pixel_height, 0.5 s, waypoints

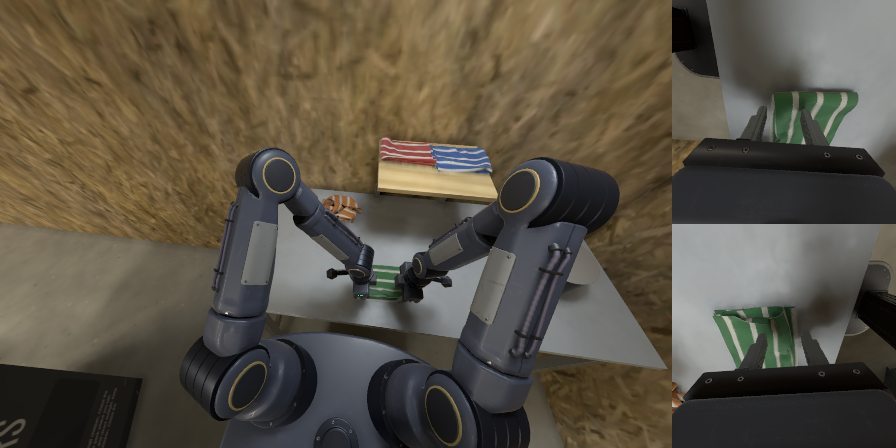R 215 739 285, -12 99 6, -8 5 -100, 49. L 90 739 295, 13 99 4, 8 -5 100, 48. Base. Head 8 52. Camera 791, 0 79 61, 100 0 0

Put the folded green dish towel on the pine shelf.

R396294023500500500500 L361291024500500501500 B500500500 E499500
